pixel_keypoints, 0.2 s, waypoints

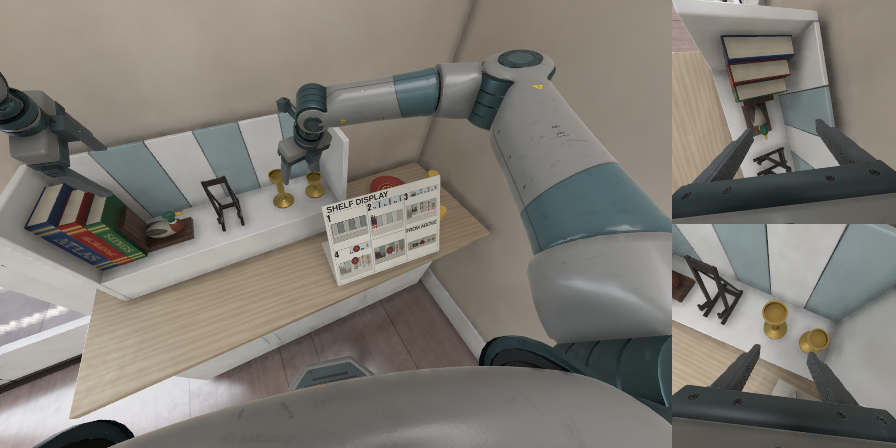R -114 -154 685, -27 29 92, 77 -50 38, 84. L -558 -130 530, -23 25 94, -30 -94 18, 112. Base. Camera 1522, 0 -61 -79

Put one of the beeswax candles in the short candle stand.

R493400460468446463496424468 L217370500262381500268455500 B500500500
